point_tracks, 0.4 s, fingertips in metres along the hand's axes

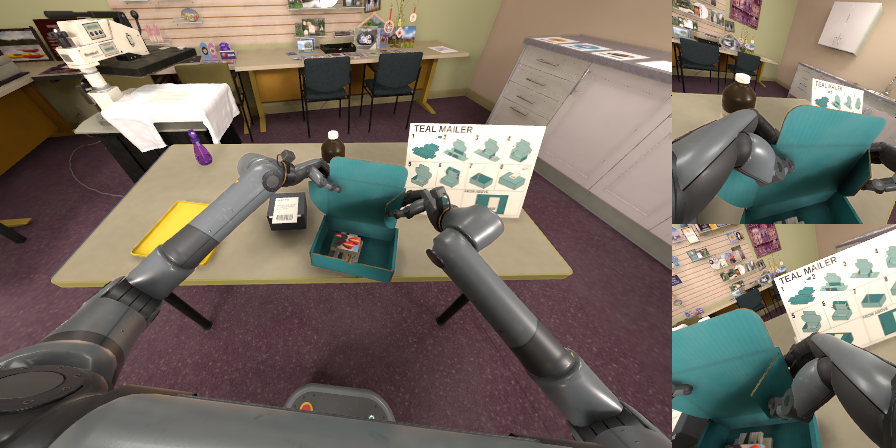R 166 -45 612, -72 11 69, 51 -59 63, 38, tips 16 18 123, 26 73 125, 6 72 125, -15 73 121. L 4 -107 631, 80 52 31, -23 74 -64, 0, tips 17 -38 123, 24 -52 125, 6 -51 124, -13 -50 121. Base. Head 6 49. Camera 1309, 0 -66 -75
0: (441.7, 198.1, 0.530)
1: (392.1, 212.3, 0.594)
2: (399.2, 200.8, 0.630)
3 thumb: (0.016, 0.018, 0.123)
4 index: (0.026, 0.073, 0.125)
5 middle: (0.006, 0.072, 0.125)
6 ring: (-0.015, 0.073, 0.121)
10: (300.6, 159.2, 0.594)
11: (335.7, 187.3, 0.625)
12: (337.3, 182.9, 0.638)
13 thumb: (0.017, -0.038, 0.123)
14 index: (0.024, -0.052, 0.125)
15 middle: (0.006, -0.051, 0.124)
16 ring: (-0.013, -0.050, 0.121)
base: (0.000, 0.000, 0.000)
head: (0.097, 0.850)

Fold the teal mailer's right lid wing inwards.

0: (436.3, 191.6, 0.549)
1: (389.2, 209.8, 0.601)
2: (392.0, 199.1, 0.635)
3 thumb: (0.017, 0.019, 0.123)
4 index: (0.026, 0.064, 0.125)
5 middle: (0.006, 0.062, 0.124)
6 ring: (-0.015, 0.063, 0.121)
10: (301.7, 160.6, 0.596)
11: (336.5, 188.7, 0.627)
12: (338.1, 184.3, 0.640)
13 thumb: (0.020, -0.064, 0.112)
14 index: (0.023, -0.037, 0.118)
15 middle: (0.006, -0.044, 0.121)
16 ring: (-0.012, -0.044, 0.118)
head: (0.095, 0.849)
